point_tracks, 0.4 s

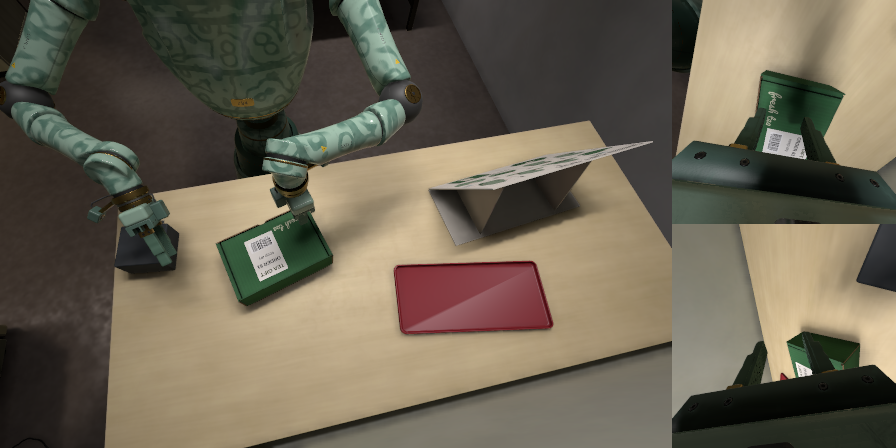R -370 68 692, 34 88 34, -31 -24 92, 50. L -91 -33 751, -2 39 92, 46 82 -34, 50. Base. Camera 853, 2 -38 -92
0: (136.3, 204.8, 0.652)
1: (163.2, 259.4, 0.660)
2: (169.2, 249.0, 0.725)
10: (291.1, 183.4, 0.641)
11: (302.8, 220.9, 0.739)
12: (290.5, 197.3, 0.763)
base: (0.000, 0.000, 0.000)

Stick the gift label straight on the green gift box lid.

0: (136.4, 204.7, 0.652)
1: (163.2, 259.3, 0.660)
2: (169.2, 248.9, 0.725)
10: (325.5, 168.0, 0.644)
11: (332.7, 207.1, 0.743)
12: (319.6, 183.9, 0.766)
